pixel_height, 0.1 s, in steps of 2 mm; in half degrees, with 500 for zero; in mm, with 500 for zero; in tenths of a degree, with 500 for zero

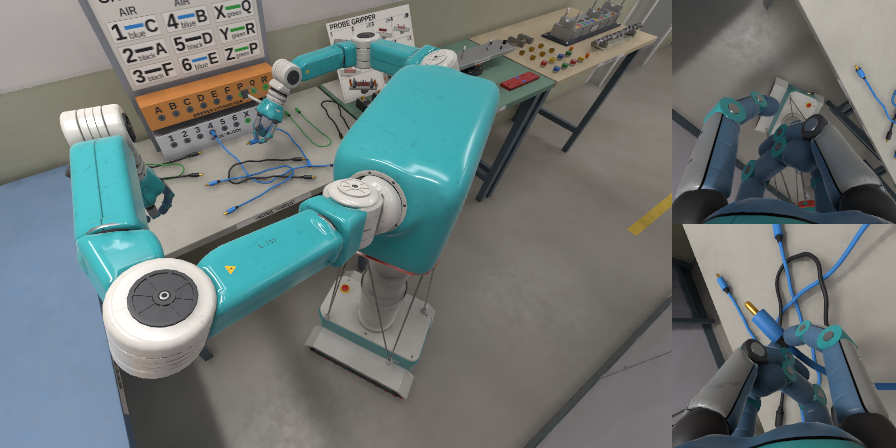R -236 636 848, -46 78 -44, 56 63 54, 0, tips 0 16 97, 9 0 121, 0 -15 74, -8 0 121. L -347 481 406, -14 98 15, -67 -20 72, 0, tips 0 -16 97, 15 0 123, 0 16 74, -15 0 123. Base. Camera 1597, 1 78 62, 100 -1 0

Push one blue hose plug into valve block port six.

R256135482499522502500t500508488i489500494m500498504r512500493 L152213557t500493487i500500500m500502505r500500500 B501500500
